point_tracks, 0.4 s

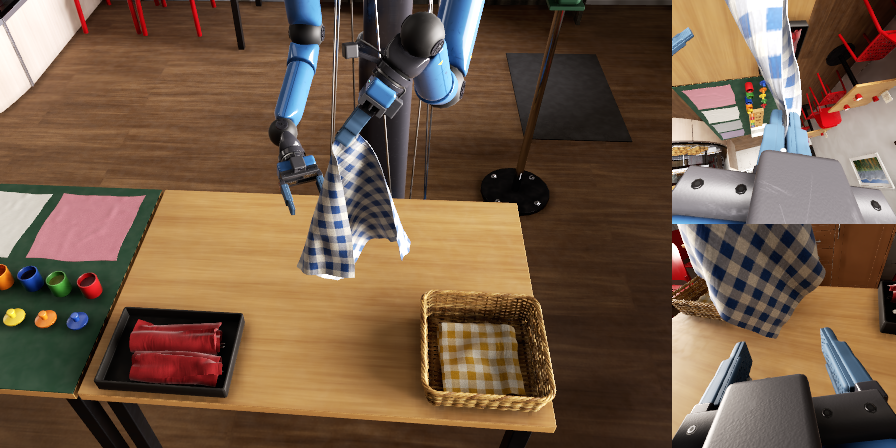R -65 -49 1420, 33 84 -43, -94 25 -23, 77. L 16 -161 1079, -59 72 36, -7 39 -92, 6. Base. Camera 1156, -3 -70 -72
0: (293.8, 163.5, 1.472)
1: (327.2, 198.2, 1.431)
2: (289.2, 207.8, 1.409)
10: (384.1, 82.8, 1.036)
11: (343.4, 137.4, 1.067)
12: (344.2, 133.7, 1.091)
base: (0.000, 0.000, 0.000)

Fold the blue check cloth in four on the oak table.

0: (286.9, 166.0, 1.470)
1: (324.1, 198.5, 1.436)
2: (286.3, 210.9, 1.407)
10: (394.5, 86.0, 1.035)
11: (349.7, 136.9, 1.070)
12: (348.6, 131.0, 1.091)
